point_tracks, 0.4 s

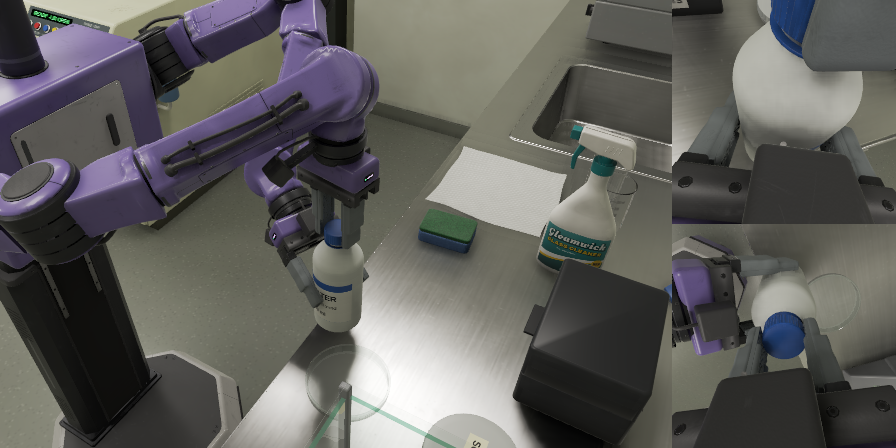R 2 7 766, 0 77 64, 76 42 -50, 36. L 3 91 838, 50 84 -22, -82 37 -44, 71. Camera 708, 0 -76 -65
0: (336.9, 152.5, 0.689)
1: (321.0, 219.4, 0.780)
2: (352.8, 237.3, 0.752)
10: (297.1, 216.4, 0.864)
11: (310.9, 298.1, 0.818)
12: (361.5, 272.1, 0.858)

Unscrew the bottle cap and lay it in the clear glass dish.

0: (337.1, 151.4, 0.689)
1: (319.8, 230.6, 0.760)
2: (352.4, 223.3, 0.772)
10: (296.8, 215.7, 0.863)
11: (313.4, 296.1, 0.819)
12: (358.6, 273.0, 0.855)
